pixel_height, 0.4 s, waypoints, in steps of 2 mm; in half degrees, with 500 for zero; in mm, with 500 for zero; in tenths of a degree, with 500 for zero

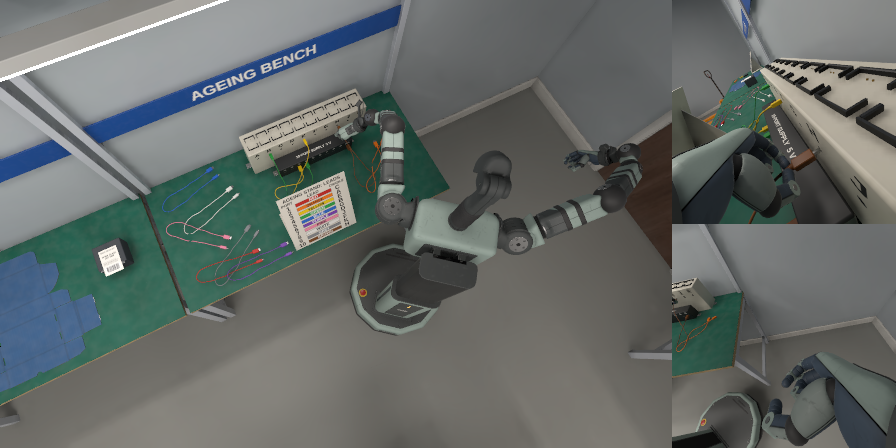R 928 1377 671, -71 60 -38, 0 54 84, 10, tips 14 23 91, 14 55 91, 6 37 62, -8 34 56. L 62 1600 934, -20 93 31, 85 1 52, 0, tips 14 -32 91, 16 -45 92, 6 -38 53, -9 -36 47. Base. Camera 2523, 2 95 30, 100 -2 0

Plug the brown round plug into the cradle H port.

R565166573500500500499t500499500i500500500m500500500r500500500 L339130463500500500500t501493497i500505498r500501500 B500500500
